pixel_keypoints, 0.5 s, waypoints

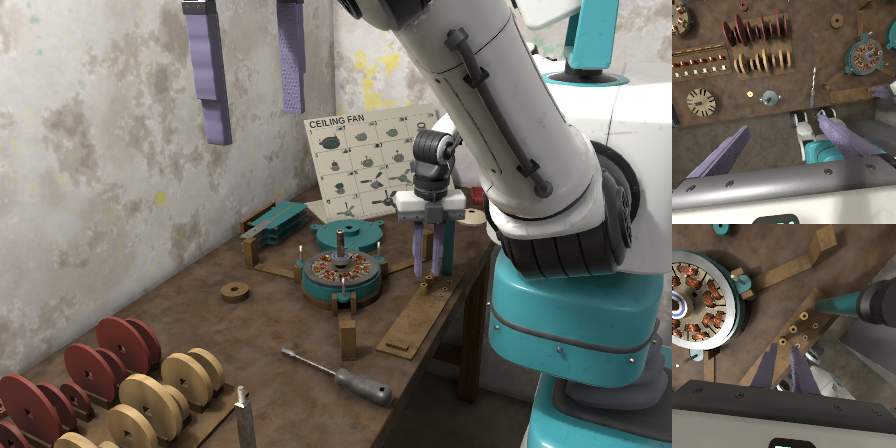R 187 92 1129, 2 91 42, 100 -4 3, 25. L -81 -115 585, 3 91 41, 46 -38 80, 128. Base. Camera 626, -3 -91 -41

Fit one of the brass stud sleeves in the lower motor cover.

R588510519575588518596587518 L413157500 B500500500
